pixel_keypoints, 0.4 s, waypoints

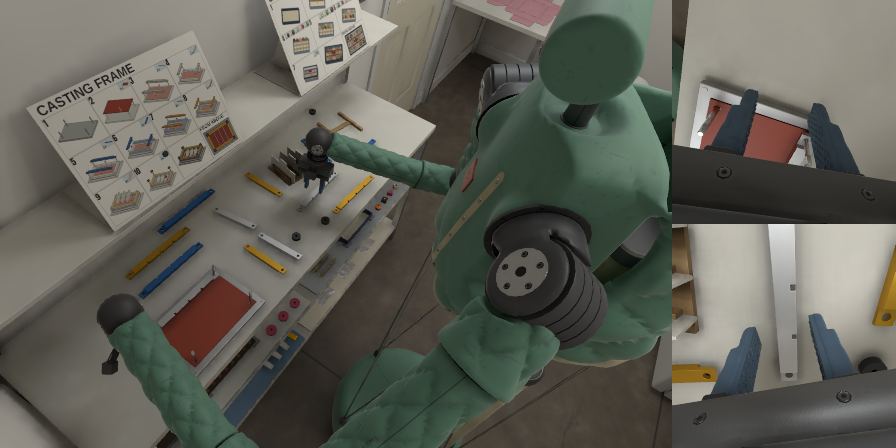R -77 -129 1584, -11 63 77, 92 37 -16, 44. L -463 315 1086, -12 62 78, -90 -40 18, 46. Base. Camera 2027, 12 -62 -78

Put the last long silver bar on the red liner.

R486401516474432518491445513 L296662500 B500500500
